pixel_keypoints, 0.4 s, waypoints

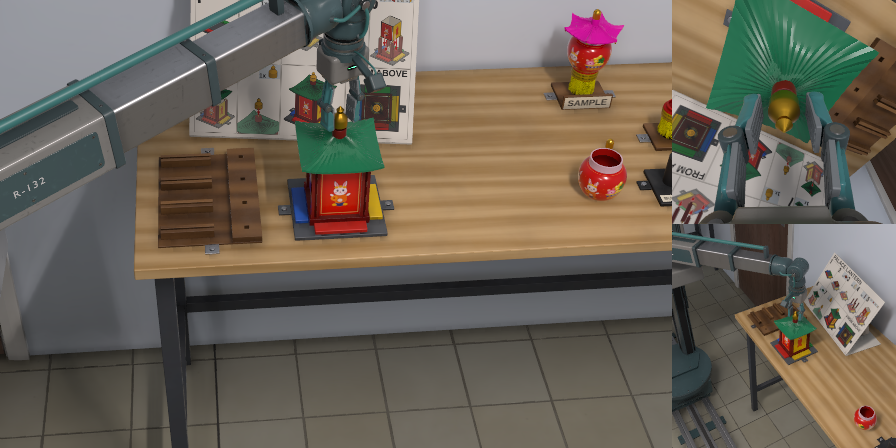R 7 -178 1840, -4 75 66, -82 35 -44, 37. Base. Camera 1284, 3 -75 -66

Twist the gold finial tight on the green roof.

R506245500500323505506353495 B500500500
